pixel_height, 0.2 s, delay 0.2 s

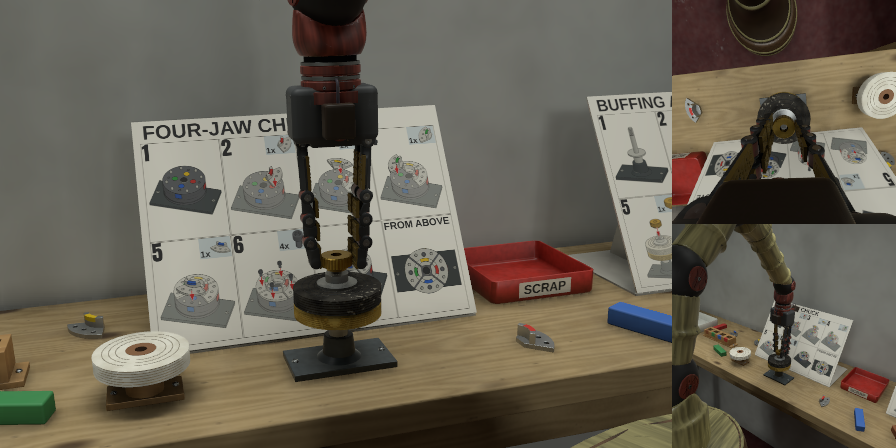R -7 242 794, 0 100 -1, -98 0 -20, 34. Camera 381, -1 26 97, 100 3 0

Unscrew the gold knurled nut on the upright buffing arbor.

R335246140501496500515
